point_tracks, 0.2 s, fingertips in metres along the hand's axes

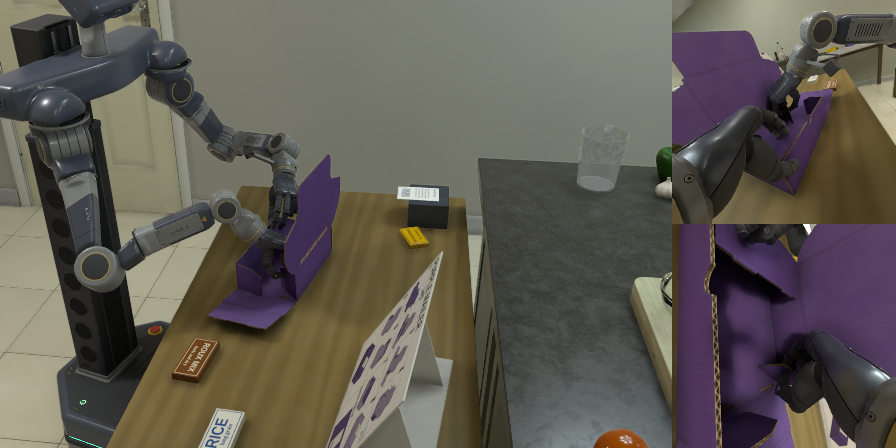R -114 131 1718, 20 96 17, 88 -25 40, 0, tips 17 37 106, 19 51 107, 6 46 61, -10 43 56, -22 42 51. L -159 -1 1869, -21 98 -2, -35 -6 93, 41, tips 17 -21 124, 23 -76 125, 6 -78 124, -10 -41 60, -22 -40 55. Base. Camera 1008, 0 -87 -50
0: (276.2, 229.5, 1.697)
1: (283.2, 279.6, 1.714)
2: (290.8, 277.2, 1.722)
3 thumb: (0.017, 0.037, 0.106)
4 index: (0.019, 0.051, 0.107)
5 middle: (0.006, 0.046, 0.061)
6 ring: (-0.010, 0.043, 0.056)
7 little: (-0.022, 0.042, 0.051)
10: (283.2, 177.0, 1.871)
11: (270.1, 221.7, 1.897)
12: (276.5, 223.2, 1.841)
13 thumb: (0.017, -0.021, 0.124)
14 index: (0.023, -0.076, 0.125)
15 middle: (0.006, -0.078, 0.124)
16 ring: (-0.010, -0.041, 0.060)
17 little: (-0.022, -0.040, 0.055)
base: (0.000, 0.000, 0.000)

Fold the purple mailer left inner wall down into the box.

0: (276.7, 234.4, 1.705)
1: (282.7, 284.3, 1.722)
2: (290.4, 282.0, 1.730)
3 thumb: (0.021, 0.059, 0.091)
4 index: (0.024, 0.032, 0.091)
5 middle: (0.006, 0.045, 0.063)
6 ring: (-0.010, 0.044, 0.056)
7 little: (-0.021, 0.041, 0.052)
10: (283.9, 178.9, 1.863)
11: (270.3, 222.6, 1.904)
12: (277.8, 226.4, 1.836)
13 thumb: (0.014, -0.011, 0.124)
14 index: (0.024, -0.079, 0.125)
15 middle: (0.006, -0.081, 0.125)
16 ring: (-0.010, -0.041, 0.065)
17 little: (-0.022, -0.040, 0.057)
